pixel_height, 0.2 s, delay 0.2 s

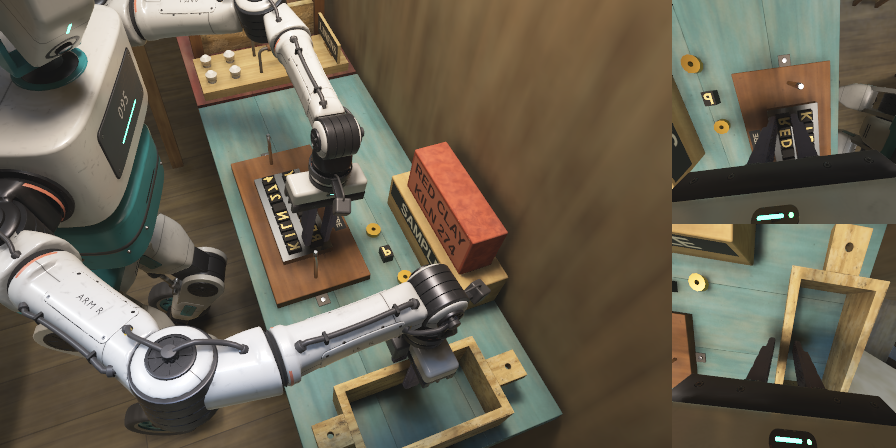R 134 790 271, 0 100 0, 35 0 -94, 33. L -17 787 526, -12 99 -2, -93 -12 -36, 26. Base. Camera 845, 2 82 57, 100 -3 0

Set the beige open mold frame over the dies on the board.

R404368053500500500467 L315237049500500500510 B500500500
